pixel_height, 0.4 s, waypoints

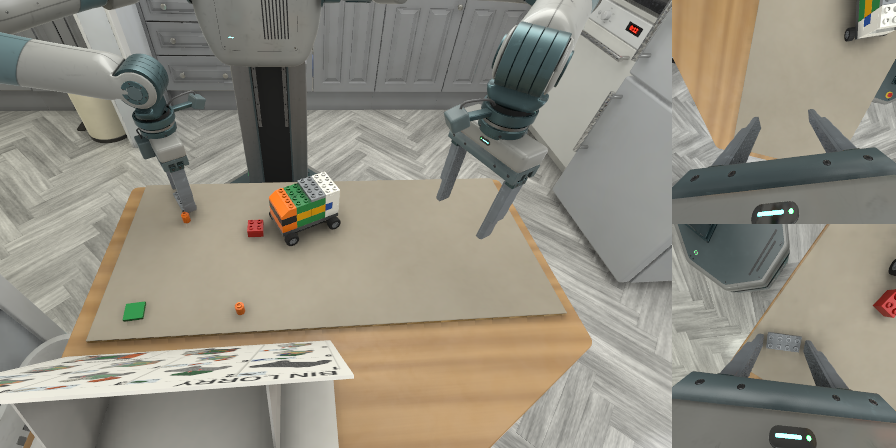R -310 564 584, 0 100 0, 56 0 -83, 76. L 241 436 435, 0 100 0, -50 0 86, 90. Base. Camera 594, 4 74 67, 100 -5 0

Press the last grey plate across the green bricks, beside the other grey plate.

R183195025500500500477 L463210158 B500500500
